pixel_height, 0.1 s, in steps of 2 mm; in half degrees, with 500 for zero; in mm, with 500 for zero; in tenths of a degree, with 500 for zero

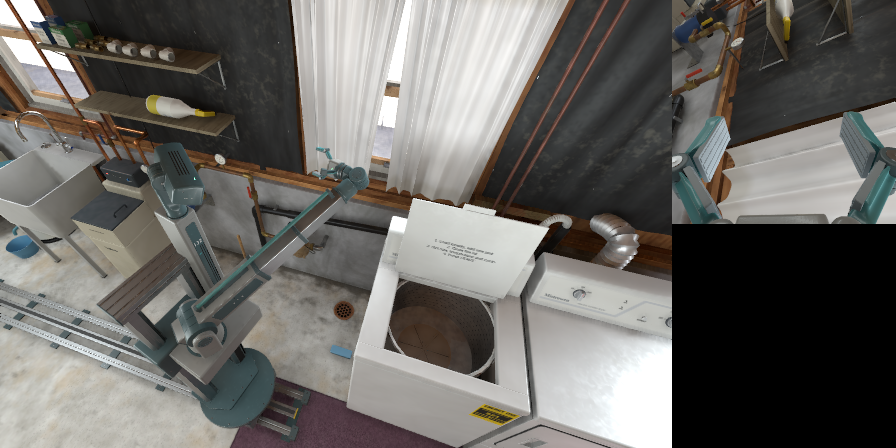R -75 803 1104, -78 9 62, 17 -93 34, 95. Base. Camera 2253, 1 74 68, 100 -1 0

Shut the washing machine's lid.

R315160725500500500500 B531508493
